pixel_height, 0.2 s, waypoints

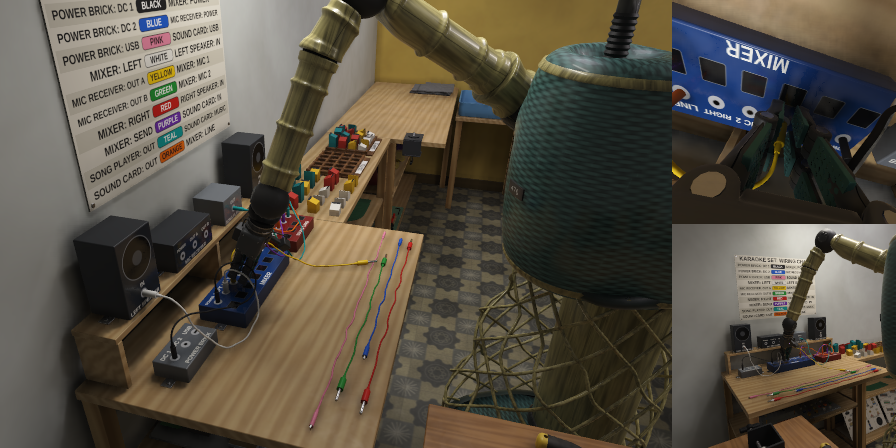R -225 682 1036, -37 92 12, -26 2 -97, 12. Base. Camera 762, 1 46 89, 100 -2 0

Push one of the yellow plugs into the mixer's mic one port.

R240275070500500499488 B500500500
